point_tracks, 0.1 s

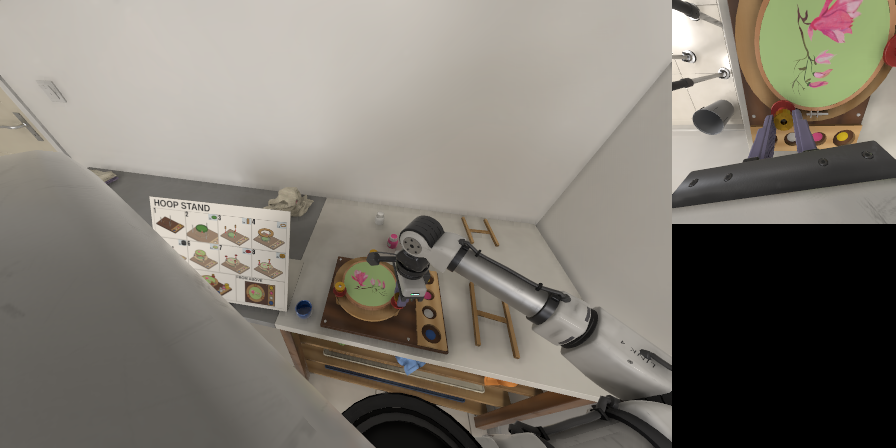R 168 189 586, 1 74 67, 0 -67 74, 24. Base. Camera 644, 0 -73 -68
0: (409.1, 267.5, 0.505)
1: (401.2, 303.2, 0.570)
2: (397.7, 287.7, 0.602)
base: (0.000, 0.000, 0.000)

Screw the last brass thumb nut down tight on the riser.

0: (408.9, 267.1, 0.506)
1: (398.1, 297.9, 0.580)
2: (400.4, 291.7, 0.593)
